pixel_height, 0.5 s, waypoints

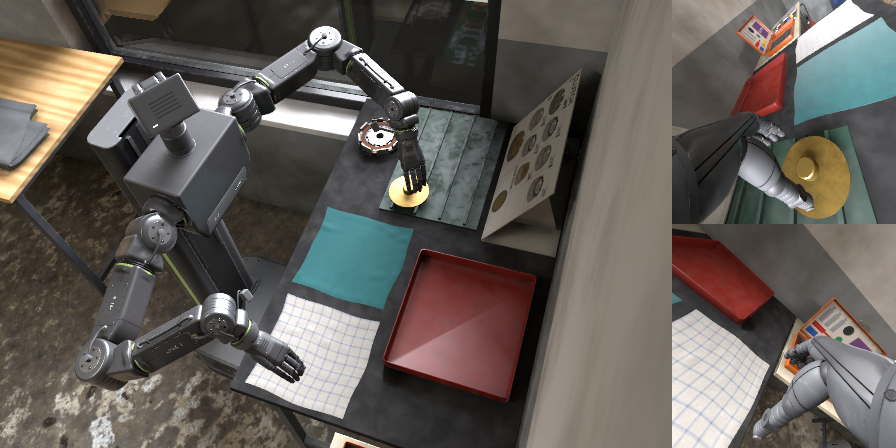R -295 1249 521, 0 100 0, 91 0 -42, 81, tips 13 -10 103, 18 89 104, 3 90 105, -11 90 102, -24 88 86. L 14 1336 1074, 0 100 -1, -15 0 99, 80, tips 13 7 104, 18 -85 105, 3 -88 105, -10 -88 103, -24 -85 87. Base. Camera 1422, -11 81 57, 99 14 0

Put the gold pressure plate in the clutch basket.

R281360173 L408186049500500500469t499484500i500516500m500516500r500515500l501512504 B500500500
